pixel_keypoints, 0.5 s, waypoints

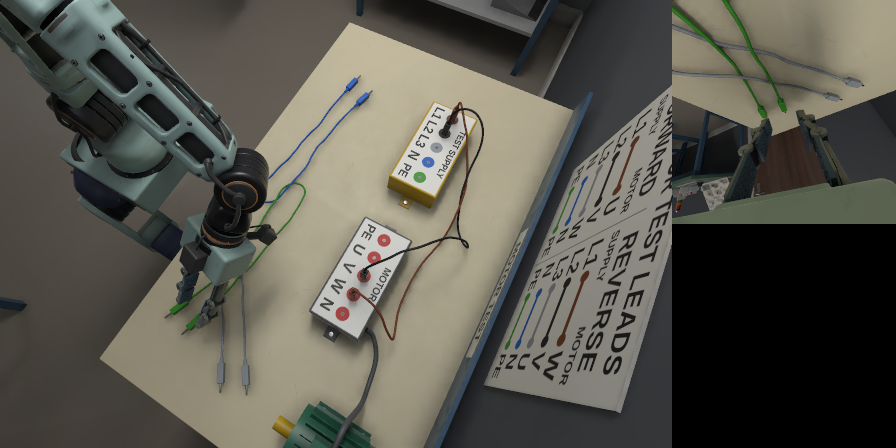R -245 141 638, -44 70 56, 69 66 -29, 46. Base. Camera 700, -5 -35 -94

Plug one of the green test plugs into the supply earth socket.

R378555513353607507369635515 B500500500
